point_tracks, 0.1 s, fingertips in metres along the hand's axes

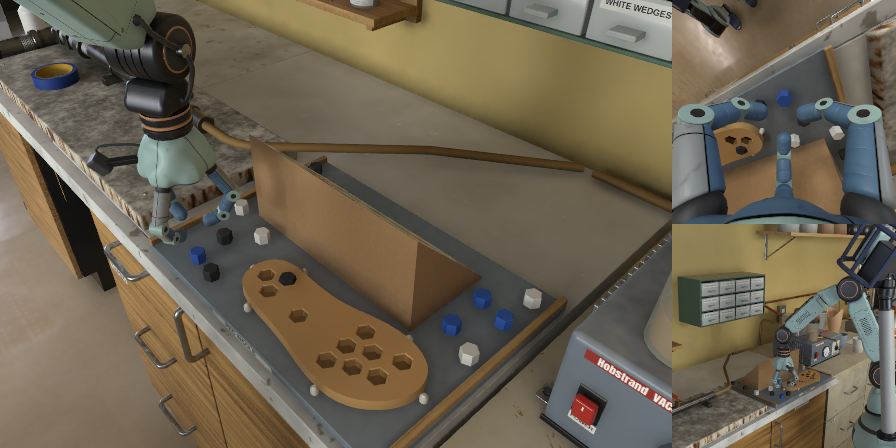R -196 4 781, 2 79 61, 29 -59 75, 35, tips 0 -28 133, 21 12 133, -21 12 133. Base. Camera 554, -2 -79 -62
0: (173.1, 149.0, 0.707)
1: (180.7, 238.1, 0.760)
2: (200.0, 214.0, 0.801)
3 thumb: (0.000, -0.028, 0.133)
4 index: (0.021, 0.012, 0.133)
5 middle: (-0.021, 0.012, 0.133)
base: (0.000, 0.000, 0.000)

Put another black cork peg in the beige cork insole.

0: (173.5, 150.9, 0.709)
1: (181.5, 239.0, 0.763)
2: (199.9, 216.2, 0.802)
3 thumb: (0.000, -0.028, 0.134)
4 index: (0.019, 0.011, 0.132)
5 middle: (-0.019, 0.011, 0.132)
